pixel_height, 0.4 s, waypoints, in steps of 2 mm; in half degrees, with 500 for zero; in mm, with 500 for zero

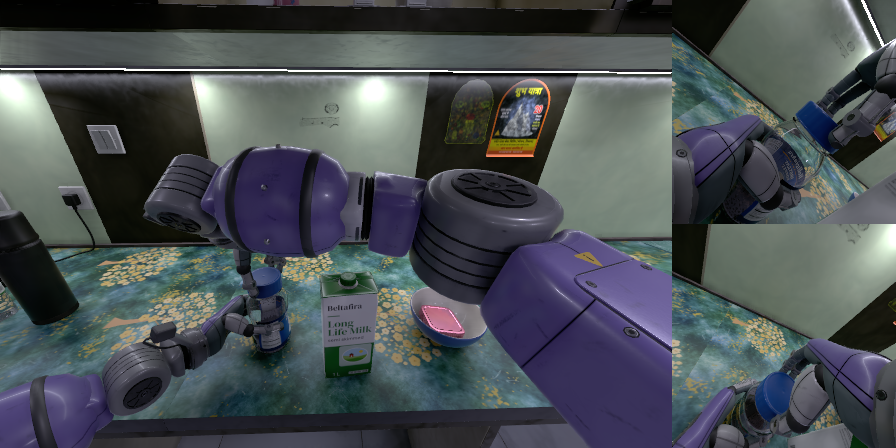R -137 264 353, 1 100 2, 34 -3 94, 58, tips 9 10 124, 24 83 126, 6 83 126, -10 43 55. L -122 356 355, 96 20 21, 22 0 -98, 55, tips 15 -13 123, 21 -84 125, 5 -81 125, -12 -88 121. Camera 1231, 0 40 92, 100 0 0

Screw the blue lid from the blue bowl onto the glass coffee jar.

R263276483500502500503t497498500i501501500m501502500r500500500 L277311437500498501485t504455487i500524498m500517495r499508500
